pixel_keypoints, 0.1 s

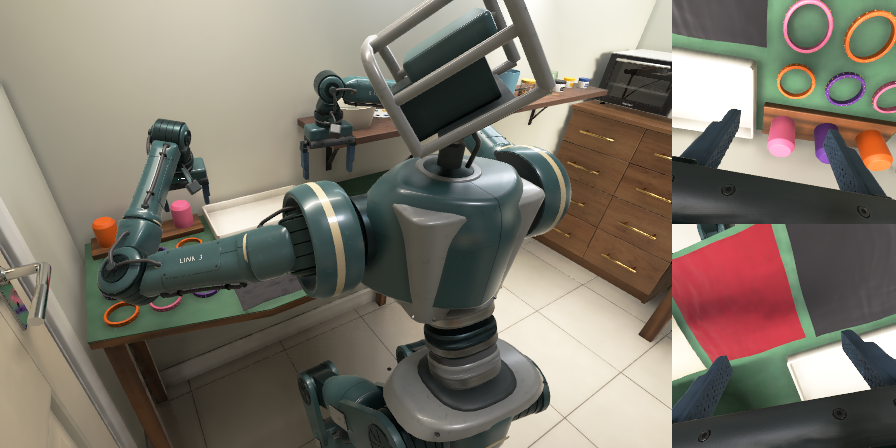R -20 -139 953, -2 84 55, -91 21 -35, 110. L -372 -54 918, -16 61 78, -90 22 -36, 84. Base. Camera 1374, 2 -83 -55

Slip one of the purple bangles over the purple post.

R492351500514413500468424500 L343414500329473500372460500 B516520526
